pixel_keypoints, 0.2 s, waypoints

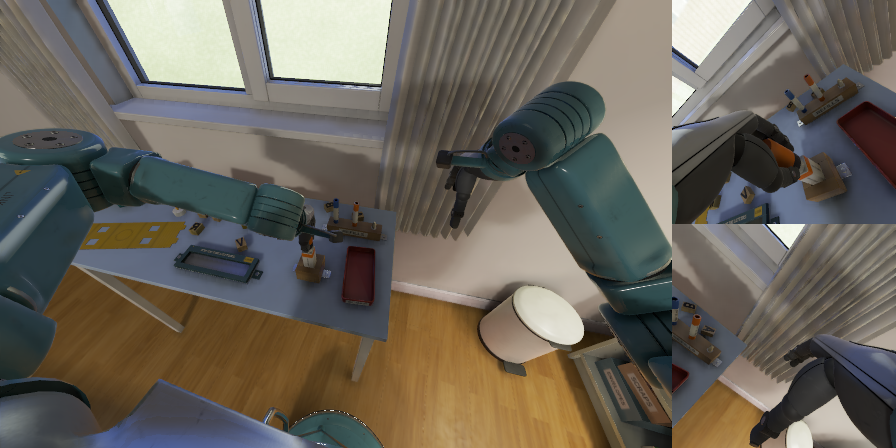R 238 -45 455, 0 69 73, 29 -70 66, 96, tips 15 -12 123, 21 106 124, 4 106 125. L -69 43 532, 0 69 73, 0 73 -69, 21, tips 15 -30 124, 24 -65 125, 6 -66 125. Base. Camera 548, 0 -69 -73

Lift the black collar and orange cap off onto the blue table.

R643383499 L464464488469527500470516481t501482494i499509498m500510496 B500500500
